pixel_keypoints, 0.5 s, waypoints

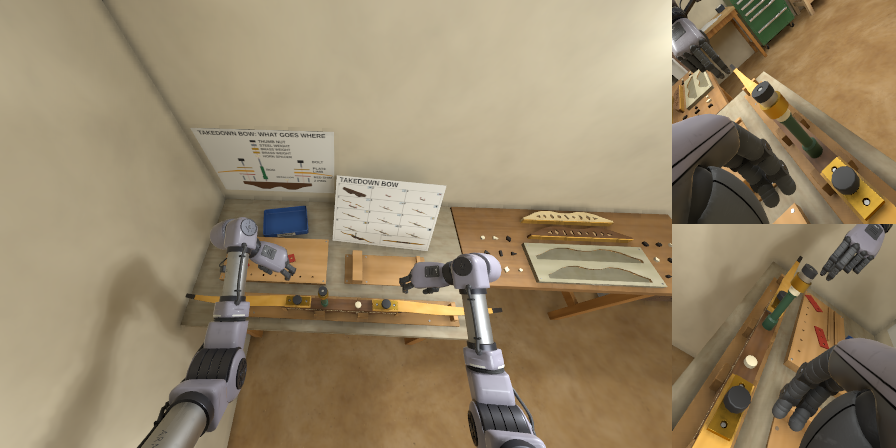R 255 210 772, -1 53 85, -99 -15 8, 45, tips 15 17 124, 23 77 125, 5 77 125, -11 40 66, -27 37 60. L -188 162 792, 0 53 85, -98 -18 11, 44, tips 15 -17 124, 23 -77 125, 5 -76 125, -11 -40 66, -27 -37 60. Base. Head 0 58. Camera 968, 0 -53 -85

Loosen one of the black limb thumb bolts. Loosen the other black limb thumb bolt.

R575561515574580518557583507t500500500i500500500m500500501r500499500l500500500 L434550500431568501452575499t500500500i500500500m500500500r500500500l500500500 B500500500
